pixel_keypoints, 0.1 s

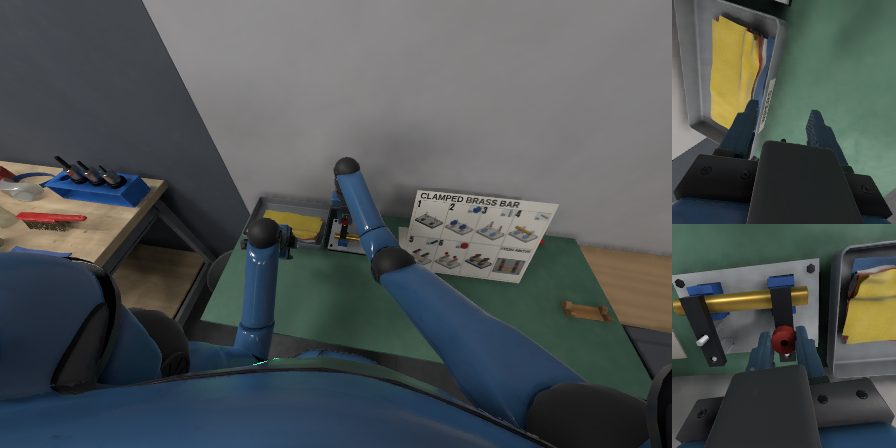R 35 -16 838, 1 65 76, -100 -5 6, 28. L -155 75 742, 5 24 97, -6 97 -23, 58. Base. Head 9 54. Camera 1621, 0 -58 -81

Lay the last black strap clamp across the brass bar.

R509457503511492503506493501 L442523500
